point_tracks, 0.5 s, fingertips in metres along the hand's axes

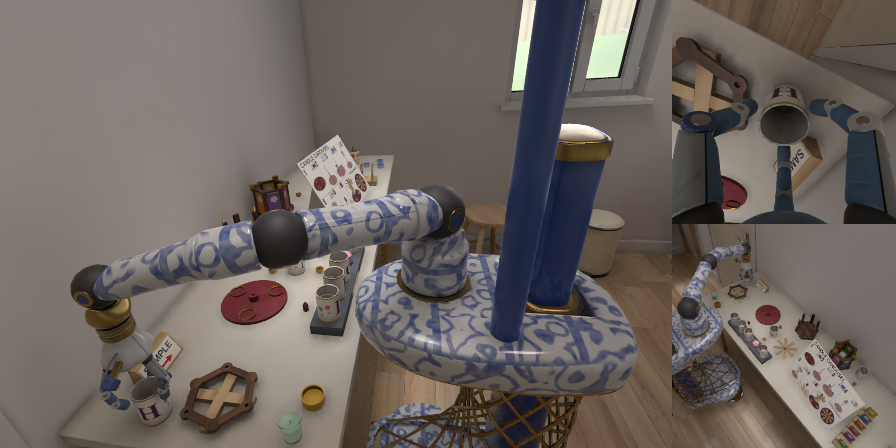R -379 330 734, 10 89 44, -95 -4 31, 67, tips 0 -42 147, 36 21 147, -36 21 146. Base. Camera 1491, -8 -89 -46
0: (124.0, 343.1, 0.681)
1: (163.1, 392.0, 0.720)
2: (128.5, 384.2, 0.747)
3 thumb: (0.000, -0.042, 0.147)
4 index: (0.036, 0.021, 0.147)
5 middle: (-0.036, 0.021, 0.146)
base: (0.000, 0.000, 0.000)

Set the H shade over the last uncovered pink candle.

0: (125.1, 345.6, 0.684)
1: (162.9, 394.0, 0.724)
2: (130.3, 386.5, 0.749)
3 thumb: (0.000, -0.038, 0.147)
4 index: (0.033, 0.019, 0.147)
5 middle: (-0.033, 0.019, 0.146)
